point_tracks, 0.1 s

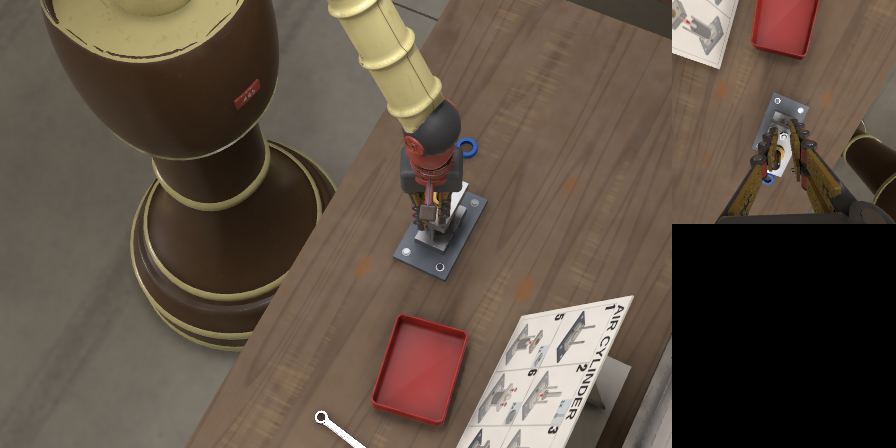R 154 -17 1802, 8 43 90, -100 -2 10, 19. Camera 1767, -8 -43 -90
0: (430.7, 177.8, 1.694)
1: (442.9, 212.6, 1.801)
2: (418.7, 212.2, 1.804)

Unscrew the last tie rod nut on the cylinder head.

0: (428.3, 176.8, 1.695)
1: (438.8, 217.3, 1.797)
2: (418.3, 205.8, 1.809)
